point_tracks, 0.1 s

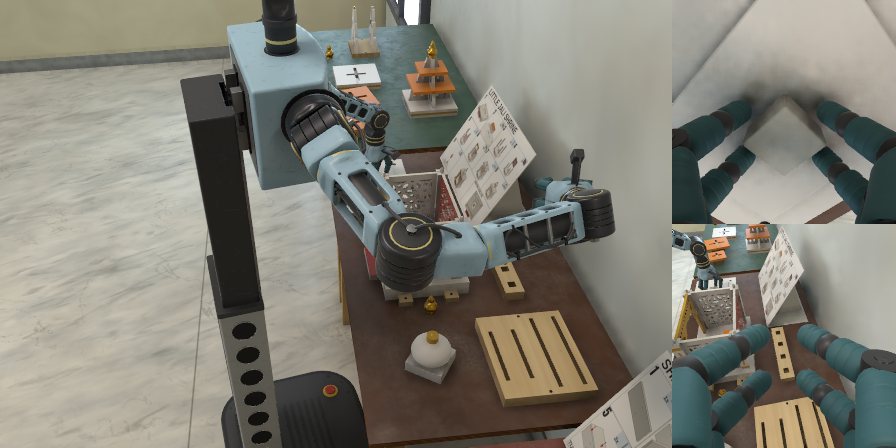R 419 -62 1253, 9 -21 97, 100 3 -8, 18, tips 19 -17 131, 19 17 131, -19 17 131, -19 -17 131. L 124 -147 2116, 3 79 61, -64 49 -60, 42, tips 19 29 131, 19 -29 131, -19 -29 131, -19 29 131. Base. Camera 1198, -3 -79 -62
0: (573.1, 201.6, 1.136)
1: (546.4, 190.0, 1.254)
2: (566.8, 190.5, 1.251)
3: (0.019, -0.017, 0.131)
4: (0.019, 0.017, 0.131)
5: (-0.019, 0.017, 0.131)
6: (-0.019, -0.017, 0.131)
10: (374.1, 144.5, 2.042)
11: (368.0, 181.3, 2.097)
12: (379.7, 172.5, 2.134)
13: (0.019, 0.029, 0.131)
14: (0.019, -0.029, 0.131)
15: (-0.019, -0.029, 0.131)
16: (-0.019, 0.029, 0.131)
base: (0.000, 0.000, 0.000)

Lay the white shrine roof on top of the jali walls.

0: (573.1, 201.5, 1.136)
1: (546.4, 189.9, 1.255)
2: (566.7, 190.4, 1.251)
10: (374.4, 144.6, 2.042)
11: (369.0, 180.8, 2.100)
12: (379.3, 173.1, 2.132)
13: (0.019, 0.023, 0.131)
14: (0.019, -0.022, 0.131)
15: (-0.019, -0.023, 0.131)
16: (-0.019, 0.023, 0.131)
